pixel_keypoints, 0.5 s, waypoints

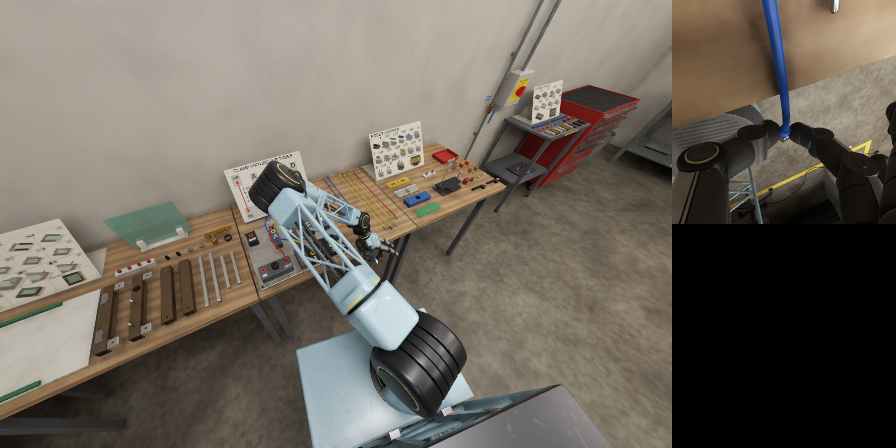R 198 173 1165, 37 68 63, 91 -40 -11, 6, tips 0 -15 175, 30 105 171, 0 14 177, -30 106 171. Base. Head -17 49. Camera 1835, 0 -66 -75

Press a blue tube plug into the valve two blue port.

R537518444539541454541539457t500522489i500491504m500465481r500492505 B500500500 E501500
